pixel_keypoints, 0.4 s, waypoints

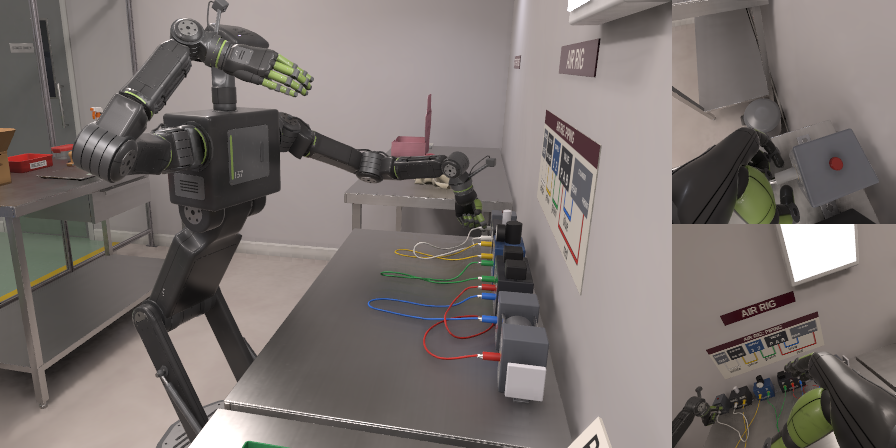R -102 -303 1182, 60 38 71, 74 9 -67, 96, tips 15 -12 123, 21 106 124, 4 106 125, -13 107 122, -28 104 102. L 445 23 1648, 34 90 -28, -18 -23 -96, 13, tips 16 -27 106, 18 -65 108, 7 -44 65, -10 -42 58, -22 -41 53. Base. Camera 520, 0 -96 -28

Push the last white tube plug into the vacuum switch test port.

R412238500 L625440501641491505641493500t501500500i499499500m500500508r500501504l500501504 B500500500
